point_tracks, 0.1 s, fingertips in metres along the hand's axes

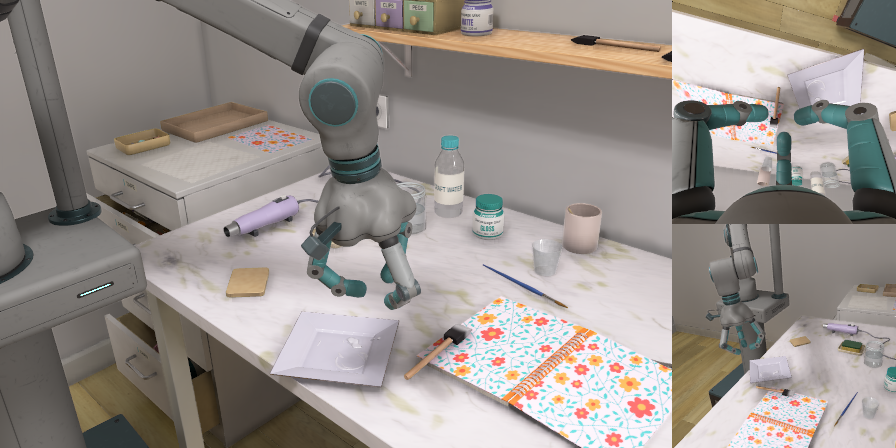R 57 90 855, 18 84 52, -44 -40 80, 37, tips 0 -34 163, 22 13 161, -22 13 161. Camera 620, -5 -90 -43
0: (364.3, 214.3, 0.793)
1: (390.1, 302.5, 0.832)
2: (368.5, 281.5, 0.878)
3 thumb: (0.000, -0.034, 0.163)
4 index: (0.022, 0.013, 0.161)
5 middle: (-0.022, 0.013, 0.161)

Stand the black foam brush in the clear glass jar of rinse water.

0: (379.7, 229.6, 0.808)
1: (406.0, 311.4, 0.854)
2: (381.9, 295.0, 0.891)
3 thumb: (0.000, -0.026, 0.161)
4 index: (0.021, 0.012, 0.161)
5 middle: (-0.021, 0.012, 0.161)
